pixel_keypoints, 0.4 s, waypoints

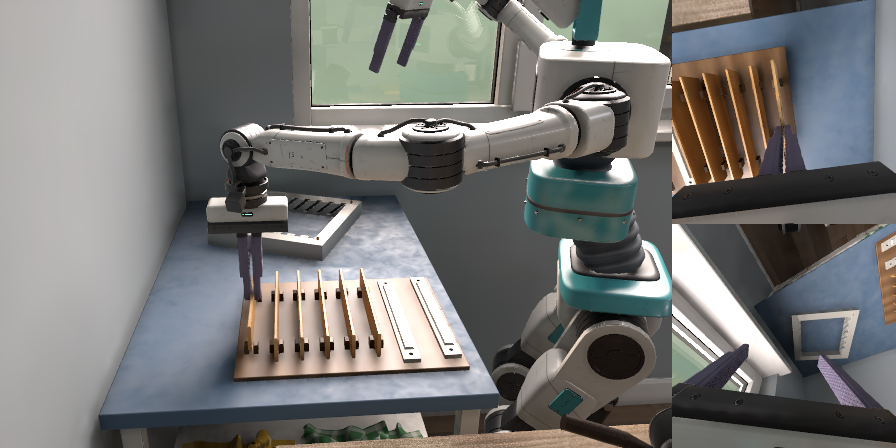R 127 -382 1431, -29 80 52, -54 31 -78, 128. L -145 116 1043, 0 93 38, -100 3 -8, 5. Base. Camera 572, 0 -93 -38

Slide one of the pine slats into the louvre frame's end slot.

R569185500 L432450549420540547430543546 B500500500
